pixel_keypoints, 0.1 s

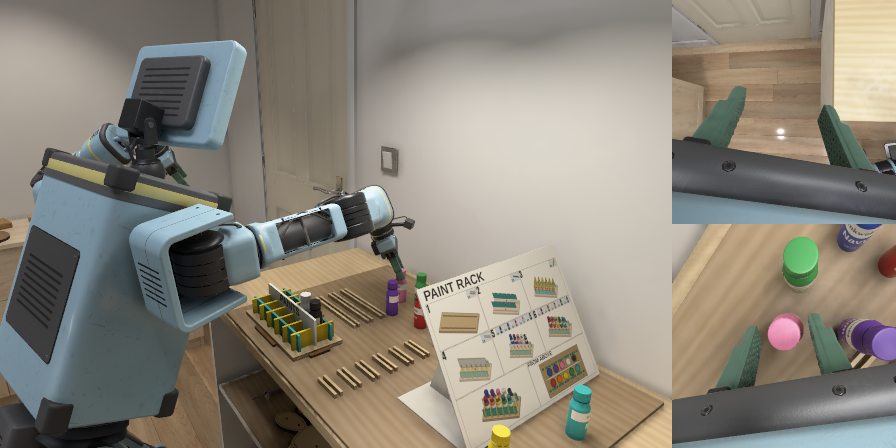R 188 139 1354, 42 88 23, -12 30 -95, 46. L -485 -140 1482, 39 64 66, 38 54 -75, 70. Base. Camera 651, -1 -95 -30

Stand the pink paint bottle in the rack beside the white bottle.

R547516500563566486563571514 L324392500
